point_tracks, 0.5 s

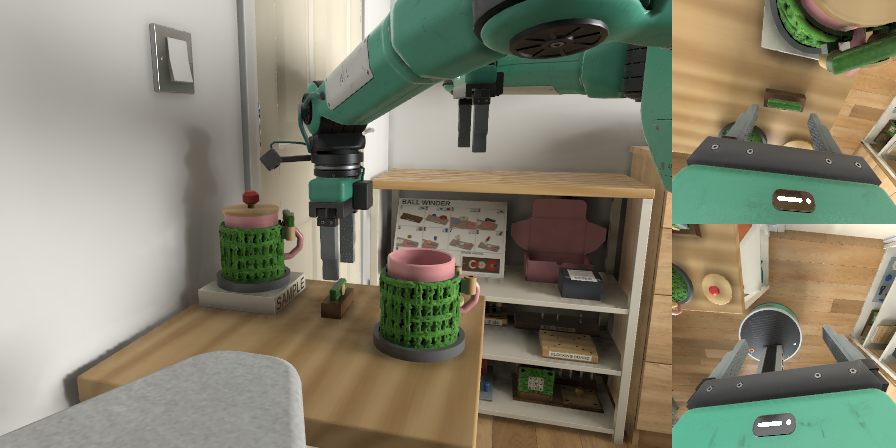R 228 -137 862, 1 98 22, 5 -22 98, 110. L 5 53 711, 2 98 21, 28 -20 94, 74. Camera 1070, -1 -98 -21
0: (473.3, 67.4, 0.837)
1: (478.8, 144.1, 0.799)
2: (462.6, 139.4, 0.926)
10: (336.8, 174.8, 0.686)
11: (347.3, 252.3, 0.755)
12: (328.7, 270.9, 0.667)

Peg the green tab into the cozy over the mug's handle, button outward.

0: (473.5, 67.3, 0.836)
1: (479.0, 144.1, 0.799)
2: (462.8, 139.4, 0.926)
10: (336.2, 180.2, 0.688)
11: (346.2, 256.9, 0.757)
12: (327.6, 276.0, 0.669)
